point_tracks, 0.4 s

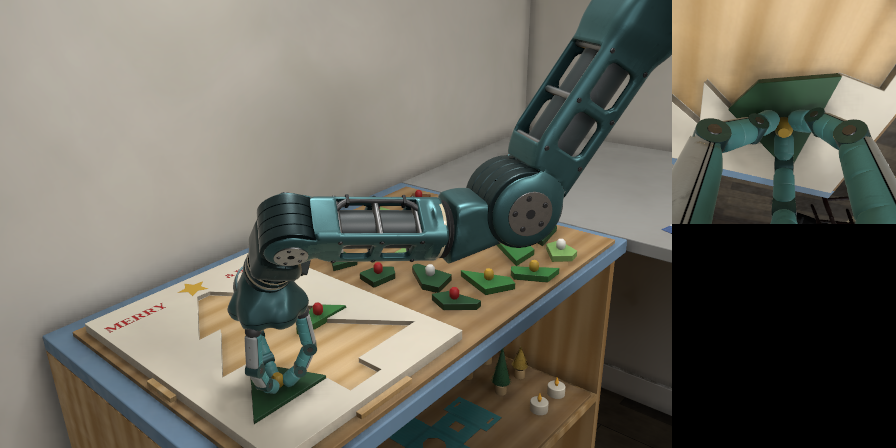R -77 199 889, 7 92 39, 57 28 -77, 10, tips 0 -14 152, 12 7 152, -11 7 152. Base. Camera 566, -6 -92 -39
0: (266.3, 294.5, 0.843)
1: (270.4, 370.2, 0.901)
2: (282.1, 380.8, 0.877)
3: (0.000, -0.014, 0.152)
4: (0.012, 0.007, 0.152)
5: (-0.011, 0.007, 0.152)
base: (0.000, 0.000, 0.000)

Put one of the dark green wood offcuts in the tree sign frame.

0: (266.4, 295.2, 0.843)
1: (268.7, 369.4, 0.904)
2: (284.1, 383.2, 0.873)
3: (0.000, -0.020, 0.152)
4: (0.017, 0.010, 0.153)
5: (-0.017, 0.010, 0.152)
